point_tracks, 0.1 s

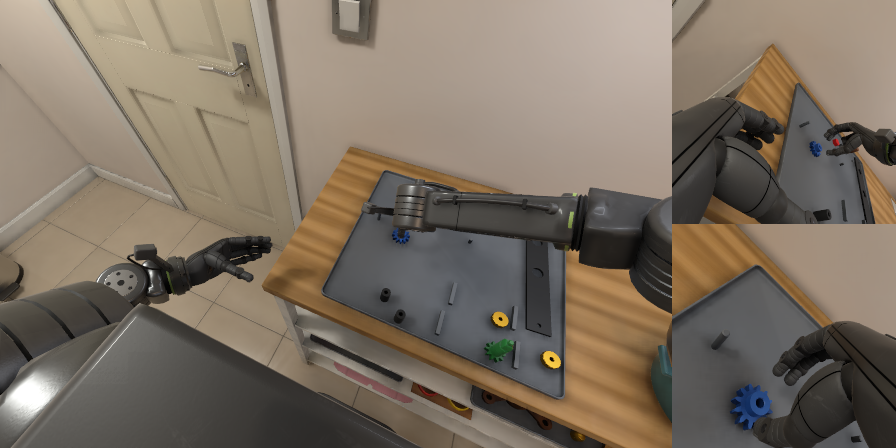R 152 3 659, 0 59 81, 40 -74 54, 38, tips 13 14 104, 20 64 106, 5 65 105, -8 34 56, -17 33 50. L -140 60 527, 99 12 -5, -10 54 -84, 81, tips 13 10 103, 18 -89 104, 3 -90 105, -11 -90 102, -24 -88 86. Base. Camera 588, 0 -59 -81
0: (415.3, 187.5, 0.562)
1: (399.7, 234.3, 0.643)
2: (407.0, 214.9, 0.675)
3: (0.013, 0.014, 0.104)
4: (0.020, 0.064, 0.106)
5: (0.005, 0.065, 0.105)
6: (-0.008, 0.034, 0.056)
7: (-0.017, 0.033, 0.050)
10: (191.0, 248.6, 0.532)
11: (246.4, 276.4, 0.484)
12: (265.0, 240.2, 0.569)
13: (0.013, 0.010, 0.103)
14: (0.018, -0.089, 0.104)
15: (0.003, -0.090, 0.105)
16: (-0.011, -0.090, 0.102)
17: (-0.024, -0.088, 0.086)
base: (0.000, 0.000, 0.000)

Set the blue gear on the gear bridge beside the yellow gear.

0: (413.3, 192.3, 0.575)
1: (398.3, 237.6, 0.656)
2: (405.4, 218.4, 0.687)
3: (0.013, 0.014, 0.105)
5: (0.005, 0.064, 0.105)
7: (-0.018, 0.033, 0.050)
10: (191.0, 248.4, 0.532)
11: (246.4, 276.3, 0.485)
12: (265.0, 240.2, 0.569)
